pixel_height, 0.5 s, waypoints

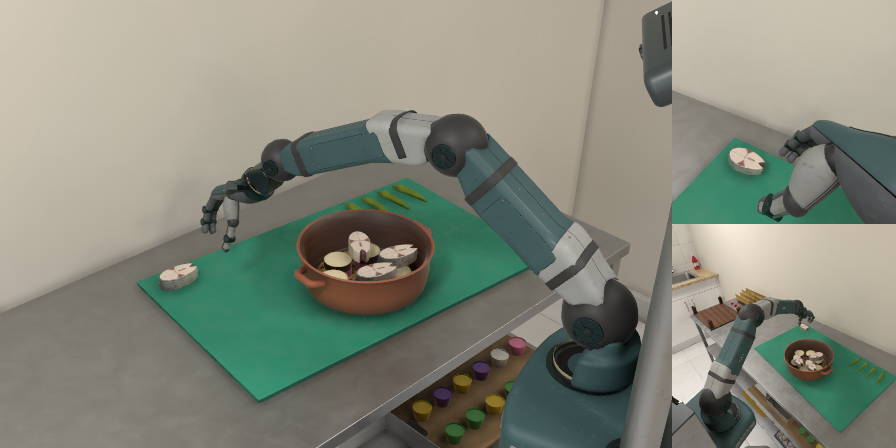R -229 960 1542, -29 94 -19, -54 0 84, 61, tips 15 9 125, 21 85 126, 4 85 125. Base. Camera 1080, 0 52 86, 100 0 0

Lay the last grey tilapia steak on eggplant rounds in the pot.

R175258068499496502500i500500500m500500500 B500500500
